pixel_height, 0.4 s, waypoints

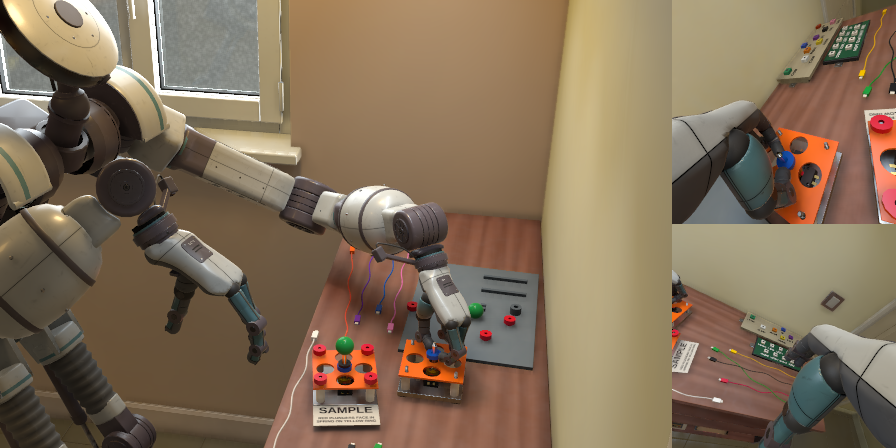R -170 740 1108, 0 100 0, 92 0 -40, 119, tips 21 -14 152, 30 130 154, 6 130 155. L 204 1002 1431, -7 100 -5, -60 0 80, 8, tips 24 -37 132, 26 -76 135, 9 -55 79. Base. Camera 1059, 0 45 89, 100 -1 0

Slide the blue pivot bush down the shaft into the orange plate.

R214333319 L436359049500500499492t500498499i501506498m500500501 B500500500
